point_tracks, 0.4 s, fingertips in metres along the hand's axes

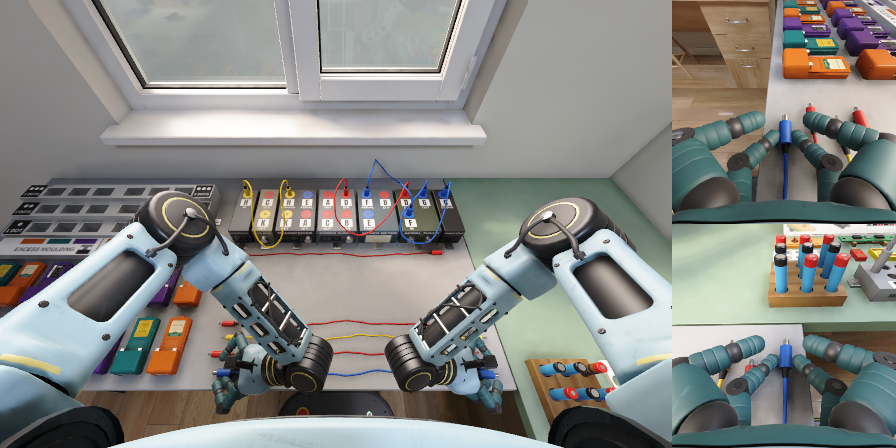R 316 304 532, 87 30 39, -1 80 -60, 32, tips 19 -24 109, 19 24 109, -19 17 131, -19 -14 133. L -234 304 532, -87 30 40, 0 -80 60, 32, tips 19 24 109, 19 -24 109, -19 -12 133, -19 15 133. Base. Head 0 53. Camera 636, 0 -60 -80
0: (448.3, 366.1, 0.485)
1: (484.7, 357.0, 0.547)
2: (493.5, 385.9, 0.516)
3 thumb: (0.019, -0.024, 0.109)
4 index: (0.019, 0.024, 0.109)
5 middle: (-0.019, 0.017, 0.131)
6 ring: (-0.019, -0.014, 0.133)
10: (265.3, 367.0, 0.483)
11: (224.2, 357.3, 0.547)
12: (217.5, 386.2, 0.516)
13 thumb: (0.019, 0.024, 0.109)
14 index: (0.019, -0.024, 0.109)
15 middle: (-0.019, -0.012, 0.133)
16 ring: (-0.019, 0.015, 0.133)
base: (0.000, 0.000, 0.000)
head: (0.001, 0.925)

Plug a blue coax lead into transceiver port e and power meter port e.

0: (448.5, 366.5, 0.485)
1: (484.8, 357.5, 0.548)
2: (493.7, 386.3, 0.517)
5 middle: (-0.019, 0.004, 0.129)
6 ring: (-0.019, -0.002, 0.127)
10: (265.1, 366.8, 0.484)
11: (224.1, 357.1, 0.548)
12: (217.4, 386.1, 0.517)
15 middle: (-0.019, 0.005, 0.126)
16 ring: (-0.019, 0.001, 0.127)
